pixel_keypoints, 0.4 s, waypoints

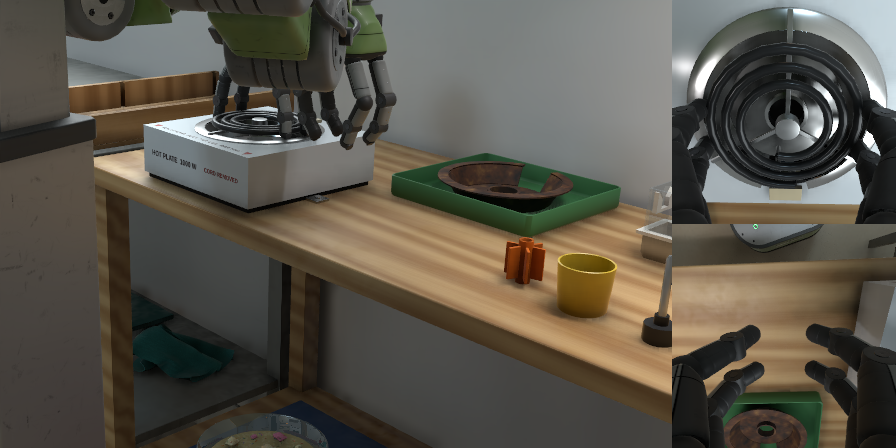R 7 -110 1162, -4 95 31, -69 -25 68, 38, tips 19 -27 146, 18 27 146, -18 27 146, -18 -27 146. L -103 -147 1373, -5 95 30, -69 -25 68, 125, tips 21 70 147, 18 -70 146, -18 -71 147, -18 69 147. Base. Camera 384, 4 -95 -31

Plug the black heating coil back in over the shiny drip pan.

R511209503524369503491355503t500500500i500500500m500500500r500500500 L427211499397329497456352505t497465504i500552502m500551502r500449501 B501500499
